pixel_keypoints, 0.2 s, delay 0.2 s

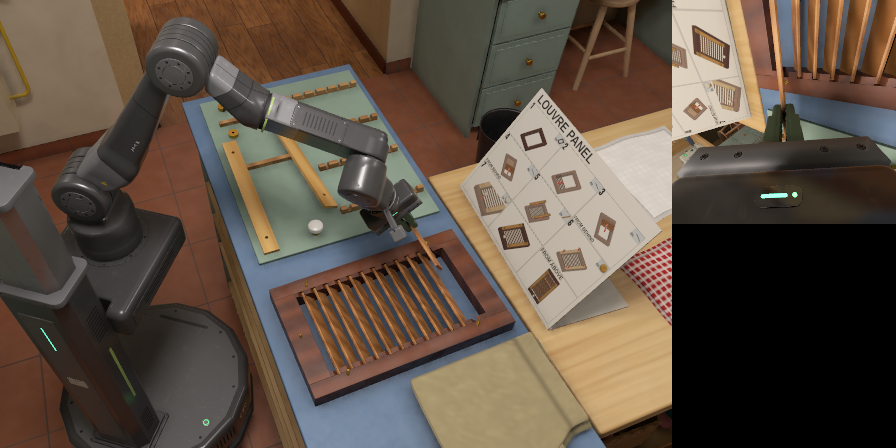R 153 0 1324, 48 34 81, -78 59 21, 5. Base. Camera 2001, 0 -65 -76

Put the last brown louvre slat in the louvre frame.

R556531455588549456582558456 B500500500
